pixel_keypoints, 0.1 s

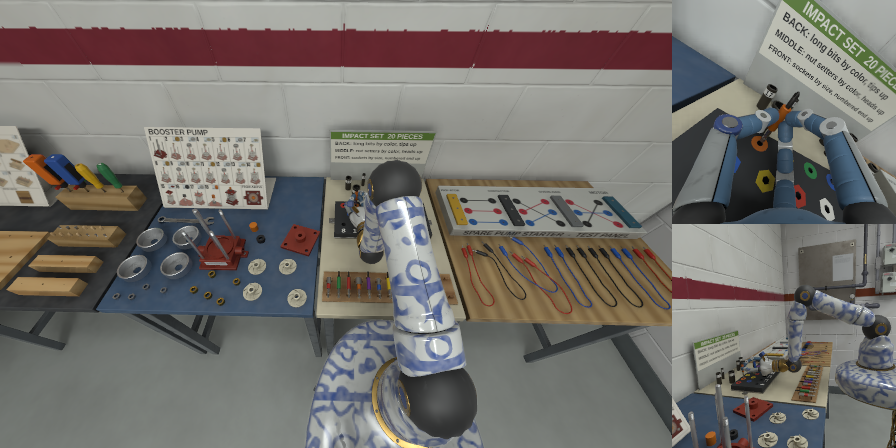R 83 -101 907, -9 -74 67, 99 -10 3, 6, tips 0 -15 146, 8 6 145, -6 5 145. Base. Camera 728, 0 -63 -78

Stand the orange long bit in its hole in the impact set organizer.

R527494503519458501524458501t500504499i498497499m502496498 B500500500
